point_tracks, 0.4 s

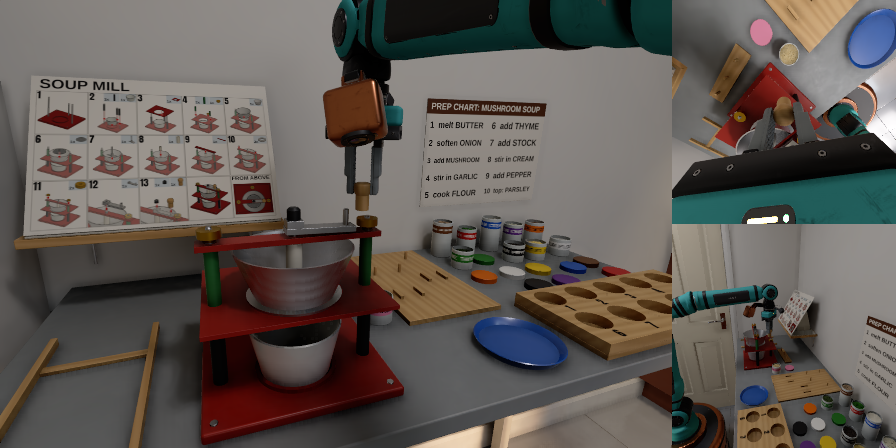R 42 -60 573, -1 96 26, 97 7 -24, 26. Base. Camera 353, 1 -97 -26
0: (363.9, 106.1, 0.542)
1: (347.4, 184.6, 0.579)
2: (376.1, 186.0, 0.568)
base: (0.000, 0.000, 0.000)

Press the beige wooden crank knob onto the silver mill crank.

0: (348.7, 59.1, 0.450)
1: (339.3, 156.2, 0.483)
2: (354.0, 156.7, 0.479)
